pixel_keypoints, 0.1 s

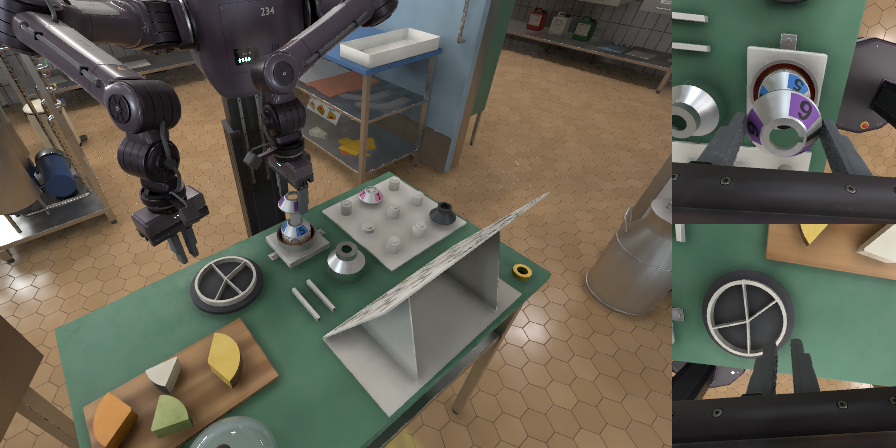R -283 56 687, 0 75 66, -63 52 -58, 13. L -99 -55 842, 0 75 67, -62 -52 59, 71. Base. Camera 1505, 0 -75 -67

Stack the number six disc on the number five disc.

R332468500 L452401507448456502466480511 B500500500
